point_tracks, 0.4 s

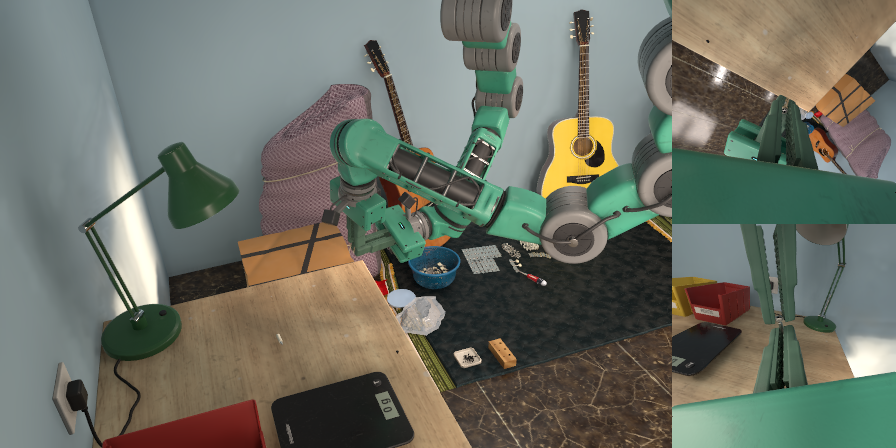R 31 53 1202, -89 30 -35, -45 -71 54, 3. L 40 40 1192, 1 74 68, -60 -54 59, 8. Base. Camera 1721, -9 -85 -52
0: (401.5, 231.3, 1.243)
1: (353.2, 253.7, 1.195)
2: (347.7, 245.0, 1.208)
10: (356.3, 197.0, 1.110)
11: (350.9, 239.4, 1.200)
12: (359.7, 247.2, 1.184)
base: (0.000, 0.000, 0.000)

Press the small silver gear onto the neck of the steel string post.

0: (401.8, 231.4, 1.243)
1: (353.1, 253.3, 1.195)
2: (348.4, 245.7, 1.206)
10: (362.7, 203.3, 1.101)
11: (352.0, 240.1, 1.197)
12: (358.2, 246.9, 1.188)
